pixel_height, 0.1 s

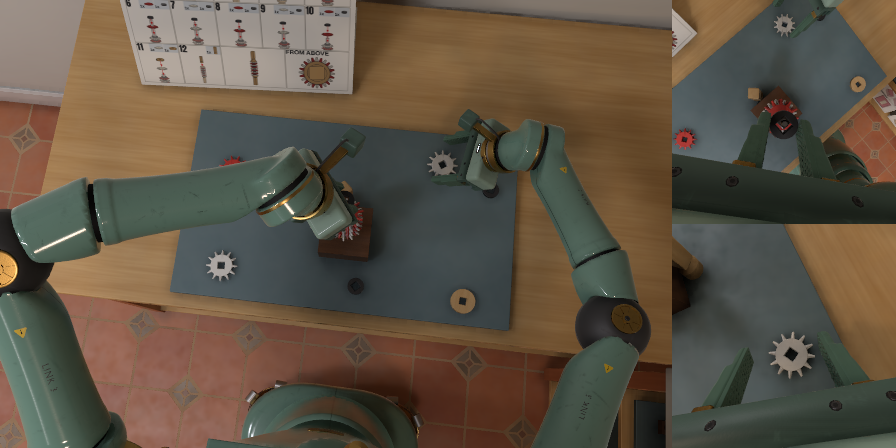R 180 1065 357, -53 82 19, 31 -1 95, 70. L -8 849 226, 32 93 17, 50 -1 -87, 29. Base. Camera 1125, -2 98 22, 100 2 0

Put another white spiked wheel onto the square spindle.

R445159060 L341200271500500500471 B500500500
